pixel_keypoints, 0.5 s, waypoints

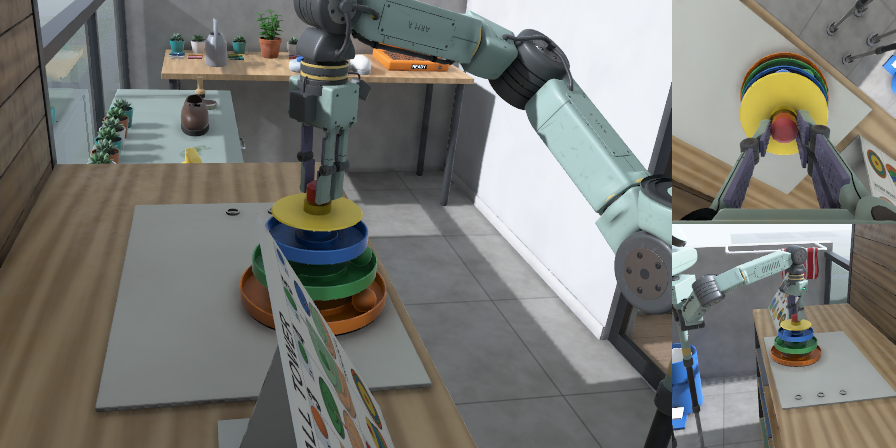R -25 -57 949, -6 90 42, 71 34 -61, 32. Base. Camera 543, 6 -91 -42

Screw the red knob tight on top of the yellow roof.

R486315501458437485504442516 B500500500
